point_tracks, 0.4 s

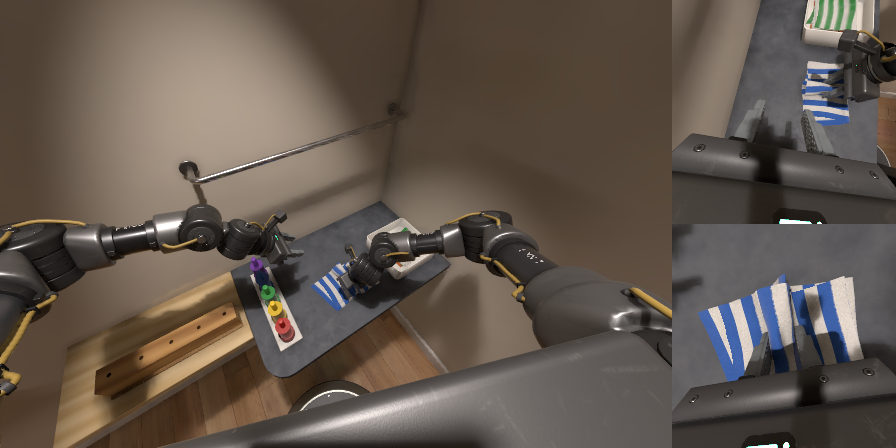R 39 200 821, -23 35 91, 81 -45 38, 31. L -126 67 695, 47 15 87, 52 74 -42, 49. Base. Head -11 49. Camera 773, 0 -66 -75
0: (356.2, 272.7, 0.712)
1: (340.2, 281.5, 0.811)
2: (351.2, 273.9, 0.831)
10: (265.8, 241.5, 0.591)
11: (299.5, 253.6, 0.681)
12: (289.5, 236.1, 0.710)
base: (0.000, 0.000, 0.000)
head: (-0.199, 0.851)

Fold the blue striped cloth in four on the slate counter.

0: (356.2, 273.0, 0.714)
1: (340.5, 281.4, 0.813)
2: (350.8, 274.3, 0.832)
10: (265.7, 241.5, 0.591)
11: (299.5, 253.6, 0.681)
12: (289.5, 236.1, 0.709)
